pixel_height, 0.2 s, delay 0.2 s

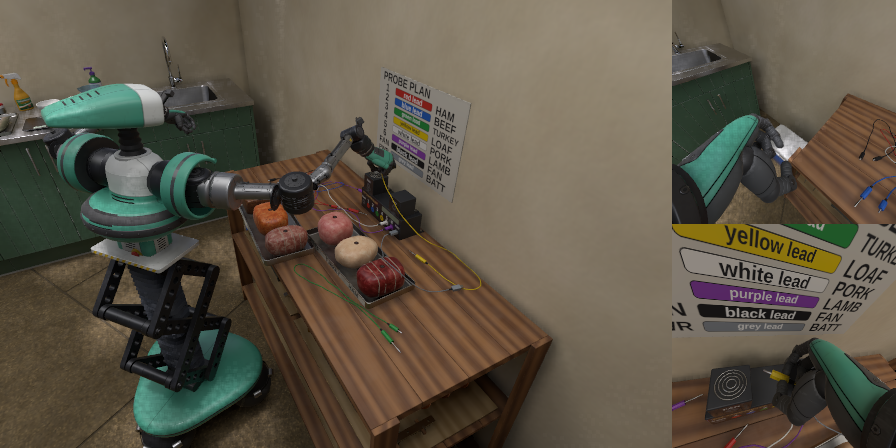R 167 694 1317, 5 94 33, 99 -2 -11, 1, tips 19 35 106, 20 57 107, 6 46 62, -10 44 56, -22 42 51. L -616 662 1640, 59 81 -6, -4 -4 -100, 11, tips 17 -28 106, 17 -66 108, 6 -44 74, -10 -40 66, -21 -39 60. Base. Camera 905, 0 57 82, 100 0 0

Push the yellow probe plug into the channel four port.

R380175202499510498499t502509496i501490495m500500500r500500500l500500500 L193131243t499500500i500501500m499500500r500500500l500499500 B500500500
